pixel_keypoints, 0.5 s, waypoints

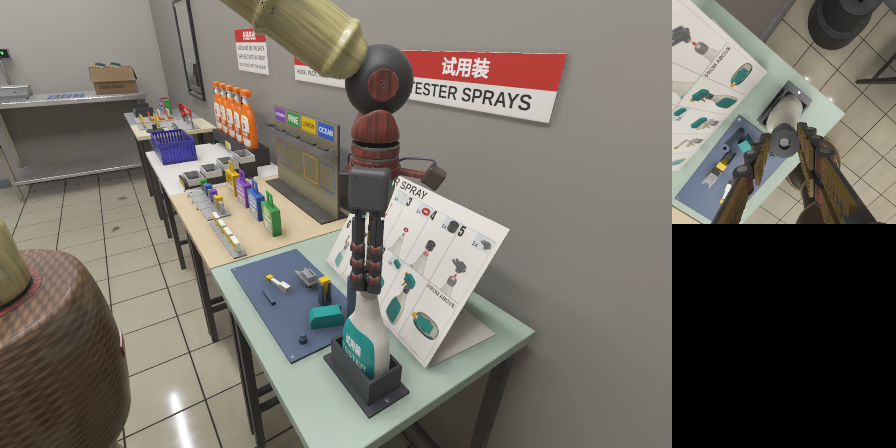R 52 74 554, 0 89 46, -27 44 -86, 36. Camera 548, 0 -89 -46

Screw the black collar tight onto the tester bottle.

R535479513534568506528594519
